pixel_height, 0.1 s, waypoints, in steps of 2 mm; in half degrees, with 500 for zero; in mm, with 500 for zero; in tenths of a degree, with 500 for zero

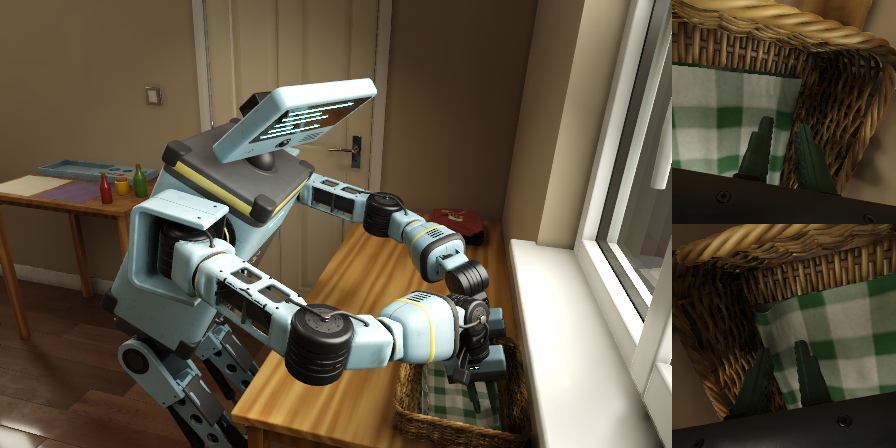R 318 680 766, 31 95 -8, -92 32 23, 21. L 360 679 902, 32 94 -9, 91 -33 -25, 21. Base. Camera 1508, 1 37 93, 100 -3 0

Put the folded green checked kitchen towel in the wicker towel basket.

R484400418501500502500 L485357419500500501500 B500500500
